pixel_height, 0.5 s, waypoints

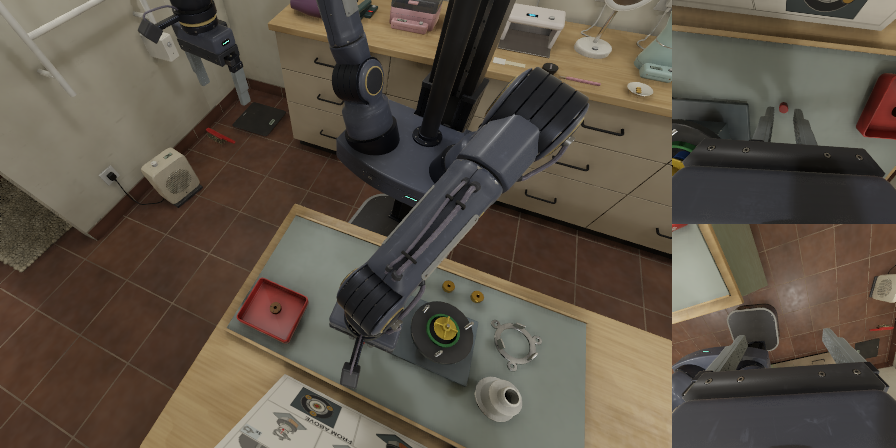R -242 382 580, 0 100 0, -82 0 57, 110. L 39 613 131, 1 100 0, -92 0 40, 27. Base. Camera 662, -2 84 53, 100 2 0

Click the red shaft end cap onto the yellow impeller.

R222087280500500500500 L361338029500500501500 B500500500
